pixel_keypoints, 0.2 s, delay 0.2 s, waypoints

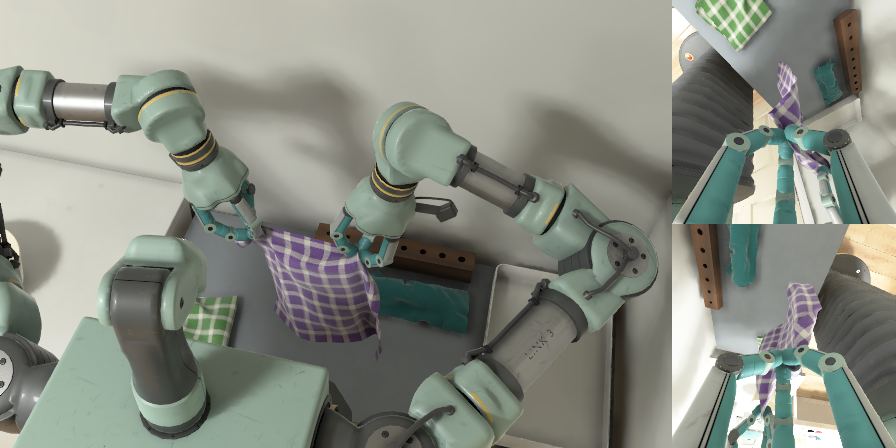R 34 39 1141, -24 59 77, -48 62 -63, 0, tips 0 -9 142, 7 0 142, -8 3 142. L -128 10 1166, 35 67 65, 29 -74 60, 0, tips 0 9 144, 2 -5 142, -7 -1 143. Camera 1205, 0 -65 -76

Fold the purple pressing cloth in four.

R546492488524555493518582485t500515491i478491483m524488481 L368451489411522494402552485t500480487i479516481m525512480
